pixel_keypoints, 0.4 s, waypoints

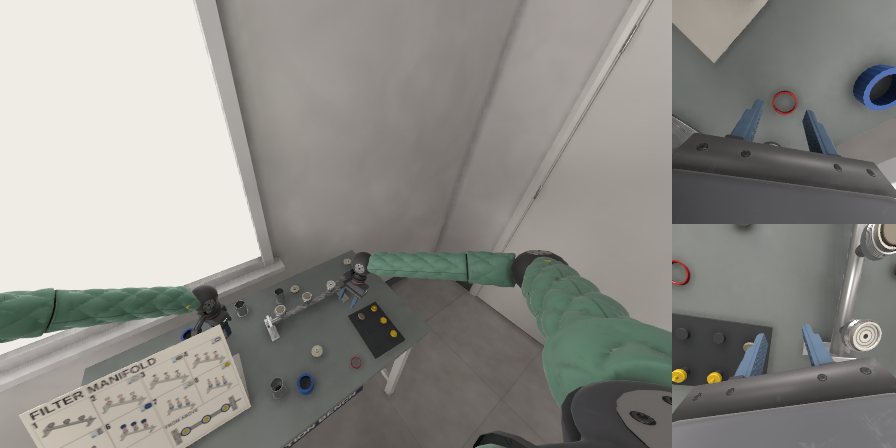R 45 323 943, -28 84 47, -76 -49 43, 49. L -456 424 894, 0 81 59, -93 -21 29, 56. Base. Camera 1710, 0 -81 -59

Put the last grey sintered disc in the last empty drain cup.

R540592517531633497522612517 L376631500 B500500500
